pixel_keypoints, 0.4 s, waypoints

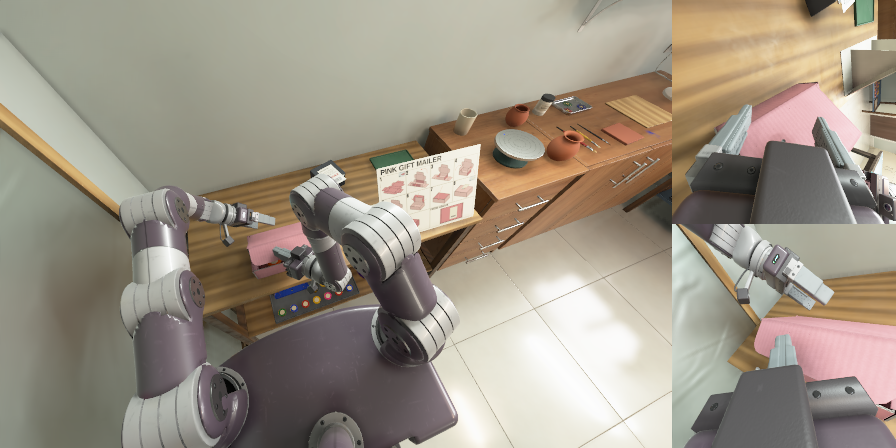R -183 89 793, -83 -25 50, 54 -56 63, 0. L -262 -4 902, 61 18 77, 80 -12 -59, 88. Base. Head -20 56. Camera 1635, 0 -56 -83

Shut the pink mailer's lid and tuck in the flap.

R471559502439543502444537502 L411489542449498535430503535 B500500500 E500500
